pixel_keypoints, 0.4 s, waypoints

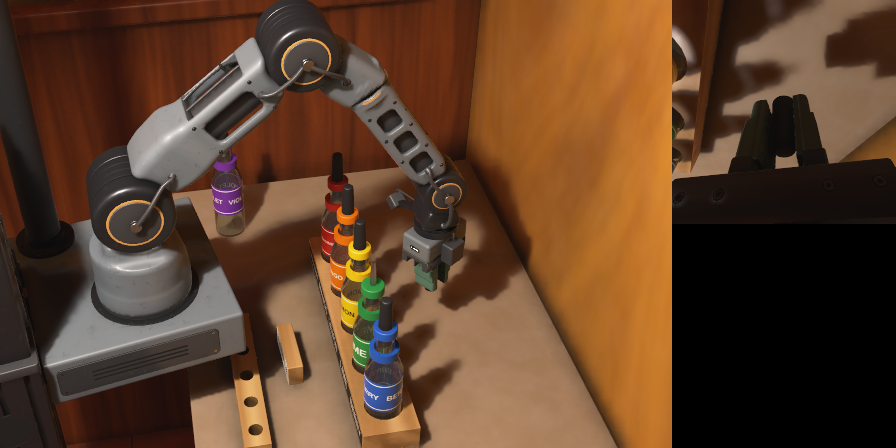R 156 84 1599, 1 78 63, 70 -45 56, 19. Base. Camera 1178, 0 -78 -63

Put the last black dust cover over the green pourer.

R595454445586554448596536448 B500500500
